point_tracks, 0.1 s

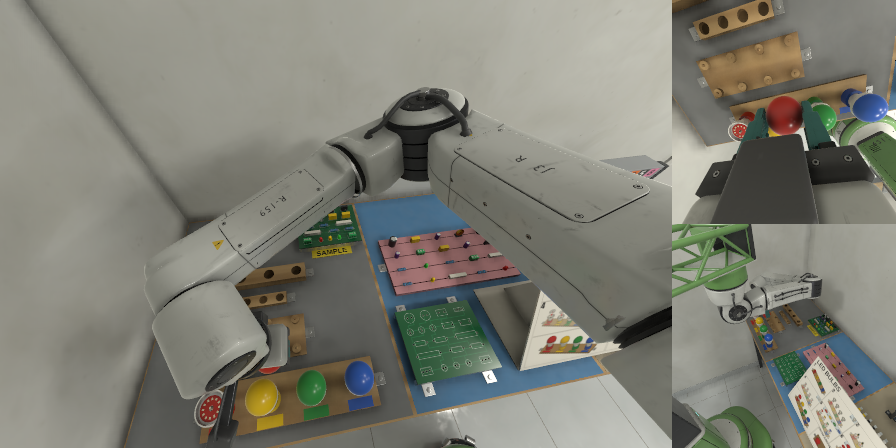R -116 222 413, -1 52 85, 99 -8 7, 49. Base. Camera 616, 0 -64 -77
0: (246.4, 346.2, 0.311)
1: (247.0, 354.8, 0.411)
2: (287.6, 349.9, 0.416)
base: (0.000, 0.000, 0.000)

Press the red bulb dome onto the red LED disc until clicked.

0: (205.9, 374.0, 0.298)
1: (219.0, 376.5, 0.397)
2: (255.8, 370.2, 0.403)
